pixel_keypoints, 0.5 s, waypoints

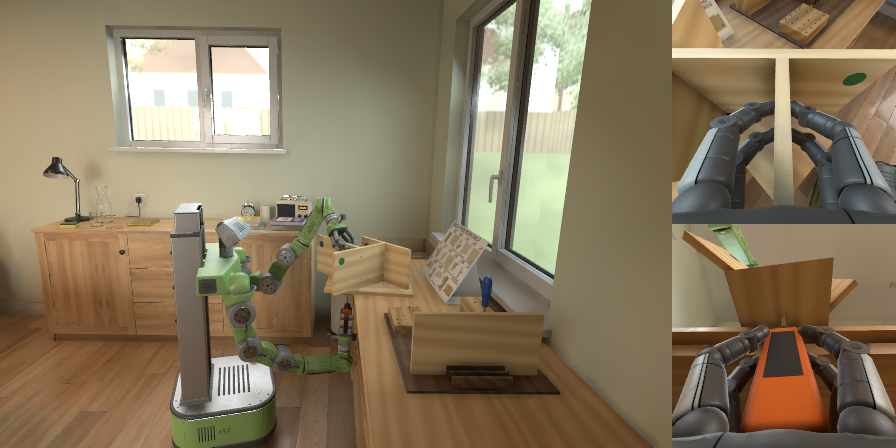R 48 408 1778, 5 -98 -21, -2 21 -98, 30, tips 19 -23 144, 18 23 144, -18 26 146, -18 -25 145. L 52 112 1720, 43 79 -43, -79 11 -60, 8, tips 19 10 145, 18 -14 146, -18 -13 145, -18 10 146. Base. Camera 1362, 1 -98 -20

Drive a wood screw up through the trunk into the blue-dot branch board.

R508673504509635500509640508t499535482i500451470m500449469r499550469 L499503500509536502512535498t500501500i500500501m500500501r500499500 B500500500
